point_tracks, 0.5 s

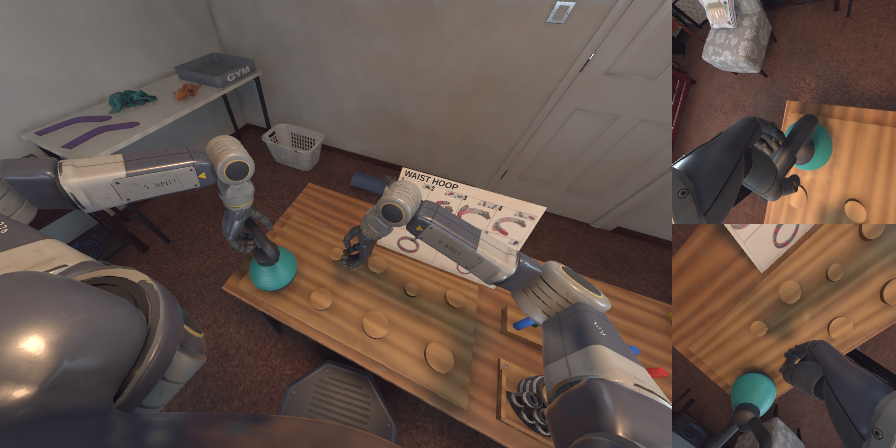R 1 49 600, -84 14 52, 49 61 62, 13, tips 23 78 101, 21 105 124, 4 106 125, -13 106 122, -28 104 102. L -203 23 593, 42 44 79, 85 -50 -17, 47, tips 16 -16 124, 21 -78 125, 4 -78 125, -13 -79 122, -28 -80 109. Base. Camera 737, 0 -62 -78
0: (377.6, 236.2, 0.537)
1: (332.4, 237.6, 0.590)
2: (338.5, 244.6, 0.610)
3: (0.023, 0.078, 0.101)
4: (0.021, 0.105, 0.124)
5: (0.004, 0.106, 0.125)
6: (-0.013, 0.106, 0.122)
7: (-0.028, 0.104, 0.102)
10: (221.2, 209.7, 0.498)
11: (268.5, 225.5, 0.587)
12: (248.7, 237.9, 0.599)
13: (0.016, -0.016, 0.124)
14: (0.021, -0.078, 0.125)
15: (0.004, -0.078, 0.125)
16: (-0.013, -0.079, 0.122)
17: (-0.028, -0.080, 0.109)
base: (0.000, 0.000, 0.000)

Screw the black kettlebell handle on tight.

0: (377.7, 236.3, 0.537)
1: (332.5, 237.7, 0.589)
2: (338.4, 244.6, 0.610)
3: (0.023, 0.077, 0.101)
6: (-0.012, 0.107, 0.121)
10: (206.6, 193.2, 0.462)
11: (260.4, 211.8, 0.550)
12: (239.9, 225.8, 0.563)
13: (0.015, -0.017, 0.124)
17: (-0.028, -0.080, 0.110)
